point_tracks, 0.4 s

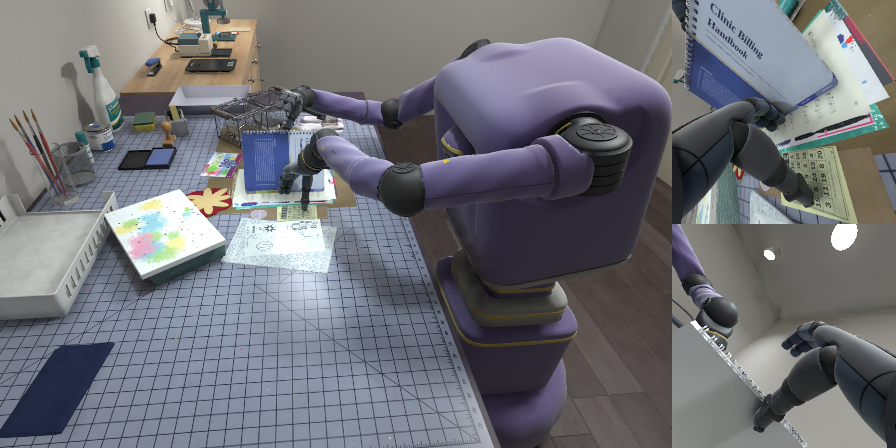R -132 -269 1110, -32 83 -46, 8 -46 -88, 83, tips 17 -11 104, 26 92 107, 7 92 107. L -108 -68 1112, -25 89 38, 56 45 -69, 83, tips 17 11 104, 26 -94 106, 7 -94 106. Camera 646, 2 -79 -61
0: (300.5, 87.5, 1.165)
1: (284.4, 132.0, 1.155)
2: (283.2, 105.2, 1.064)
3: (0.017, -0.011, 0.104)
4: (0.026, 0.092, 0.107)
5: (0.007, 0.092, 0.107)
10: (304.0, 152.8, 1.067)
11: (303.6, 205.3, 1.076)
12: (284.1, 189.1, 1.147)
13: (0.017, 0.011, 0.104)
14: (0.026, -0.094, 0.106)
15: (0.007, -0.094, 0.106)

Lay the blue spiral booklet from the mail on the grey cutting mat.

0: (300.5, 87.9, 1.166)
1: (284.3, 131.4, 1.153)
2: (283.3, 107.2, 1.070)
3: (0.017, -0.002, 0.106)
4: (0.026, 0.087, 0.107)
5: (0.007, 0.087, 0.107)
10: (303.9, 152.9, 1.067)
11: (303.6, 205.4, 1.076)
12: (284.1, 189.2, 1.147)
14: (0.026, -0.092, 0.107)
15: (0.007, -0.092, 0.107)
